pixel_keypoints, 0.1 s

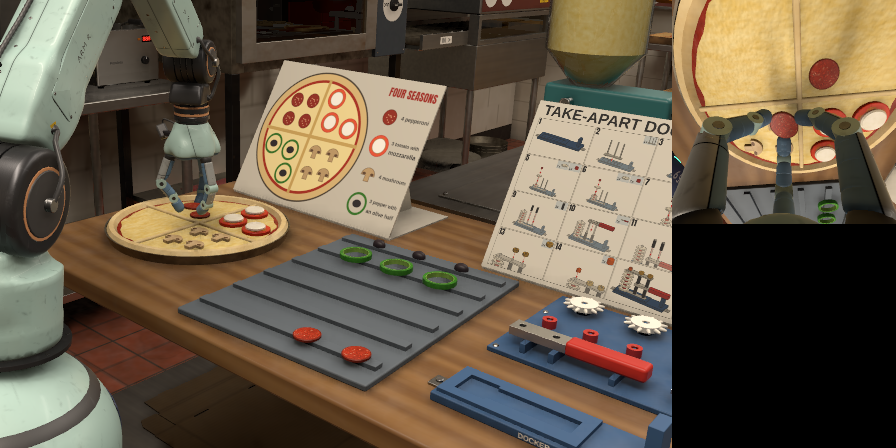R -252 -35 1412, -4 94 33, 96 -5 26, 30, tips 0 -24 146, 19 11 145, -19 11 145. Base. Camera 500, 3 -94 -33

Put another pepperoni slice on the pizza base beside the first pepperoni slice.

R349361532342458534361457529t500506498i492495496m507495497 B500500500
